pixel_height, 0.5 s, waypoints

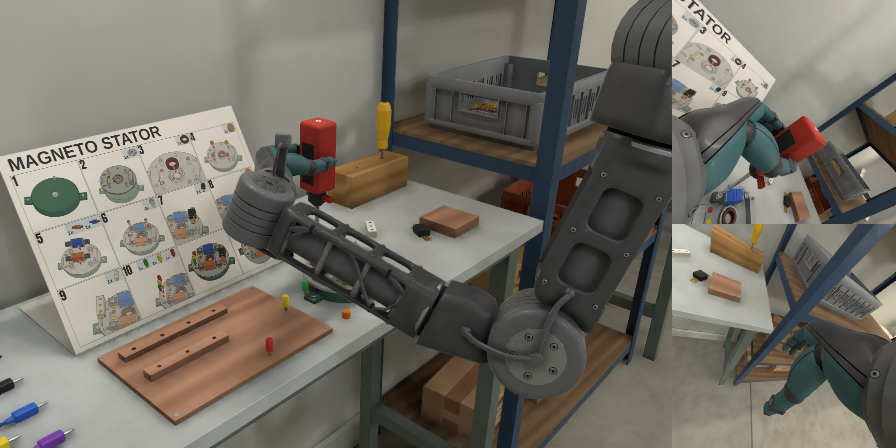R 505 421 1030, 0 100 0, -27 0 96, 86, tips 15 -4 125, 24 97 125, 6 98 125, -10 40 66. L -30 312 935, 70 10 71, 71 1 -70, 36, tips 15 -20 124, 20 -71 126, 4 -72 125, -12 -72 121. Base. Camera 529, 0 41 91, 100 -1 0

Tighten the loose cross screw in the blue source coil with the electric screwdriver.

R628201109500500500499t500500500i501500500m500500500r500500500 L314159215500500500485t502470491i500517496m500510497r500505499 B500500500
